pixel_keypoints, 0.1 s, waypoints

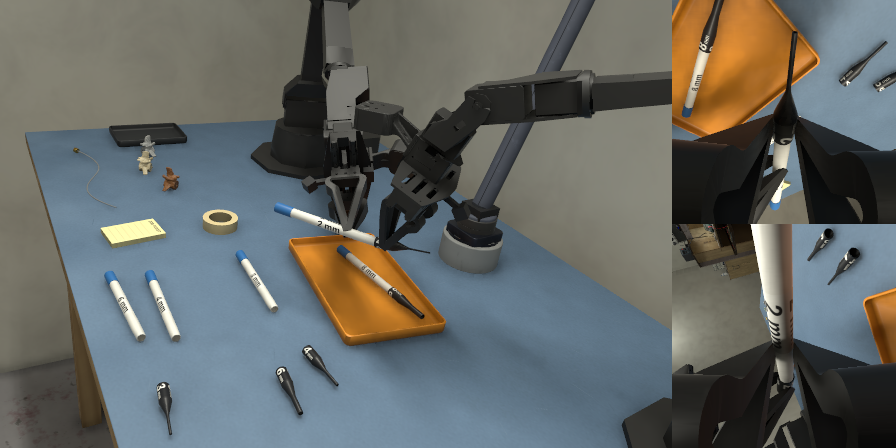R 17 3 770, 4 73 -68, 7 68 73, 10. L 63 17 740, -45 71 54, -44 35 -82, 13. Camera 1288, 12 -88 -45

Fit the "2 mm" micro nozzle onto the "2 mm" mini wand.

R507411501512494504513511496 L611420497545525505553514495
